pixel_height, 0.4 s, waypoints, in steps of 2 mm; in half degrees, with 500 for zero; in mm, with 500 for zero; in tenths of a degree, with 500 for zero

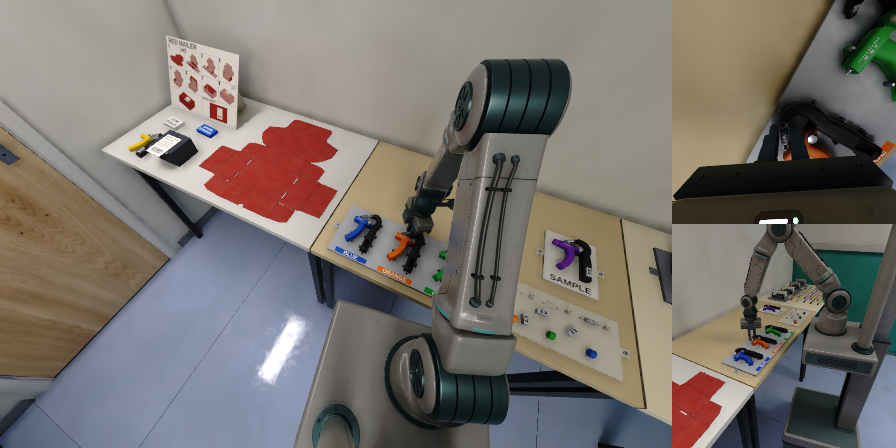R 251 710 438, 1 100 0, 12 0 -99, 14. Base. Camera 1563, 0 84 55, 100 0 0

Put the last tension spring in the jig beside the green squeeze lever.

R415228439500502500518 B500500500
